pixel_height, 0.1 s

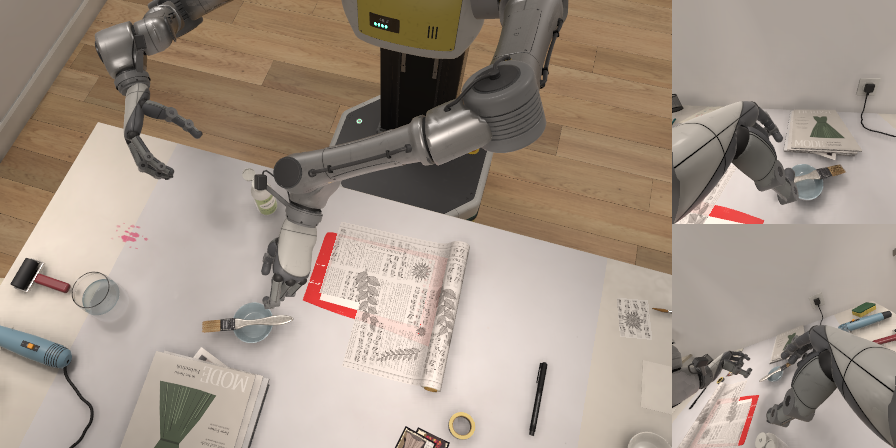R -356 900 581, 78 47 -42, -48 0 -88, 79, tips 11 4 134, 25 99 136, 7 99 135, -12 99 131. L -200 992 339, -53 81 -24, -15 19 97, 29, tips 15 -19 122, 17 -82 124, 6 -47 80, -11 -43 71. Camera 1142, -6 90 42, 100 7 0

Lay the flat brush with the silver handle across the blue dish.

done
